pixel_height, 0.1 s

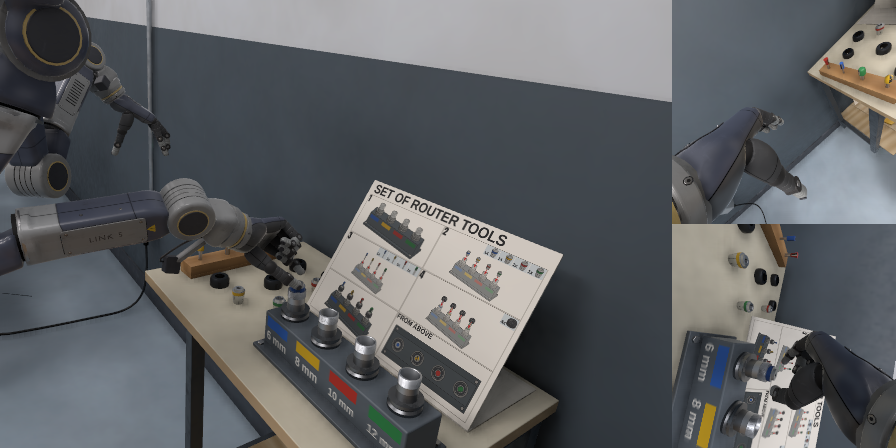R -27 384 787, 79 62 -3, 4 0 100, 23, tips 15 20 124, 15 74 125, 6 44 74, -10 40 66, -21 39 59. L -455 310 1252, 0 100 0, -89 0 -45, 96, tips 15 12 123, 21 -106 124, 4 -106 125, -13 -107 122, -28 -104 102. Base. Camera 529, 4 34 94, 99 -11 0

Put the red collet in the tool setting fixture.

R294259160499503500501t500500500i500500500m500500501r500500500l500500500 L140150219500500500500 B500500500
